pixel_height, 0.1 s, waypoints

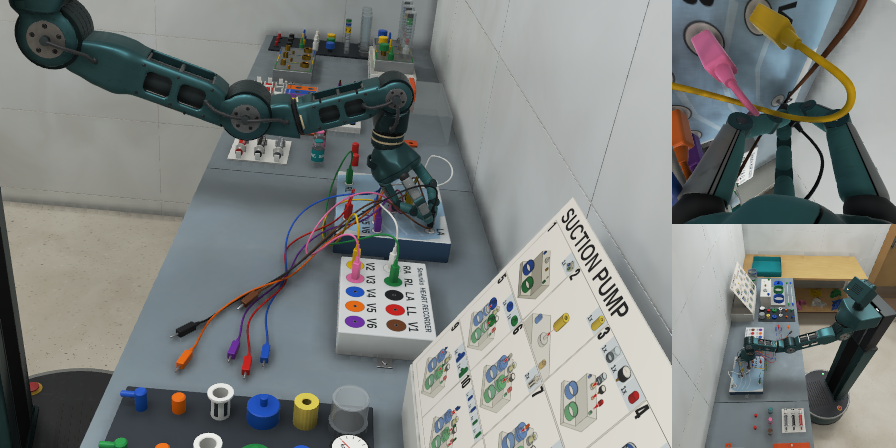R 226 628 1216, 59 77 -24, 72 -64 -29, 1, tips 0 0 147, 12 7 151, -11 6 151. Base. Camera 705, 4 48 88, 100 -9 0

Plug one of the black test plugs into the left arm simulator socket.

R425216073500500500510t500511493i476486483m524486483 B500500500
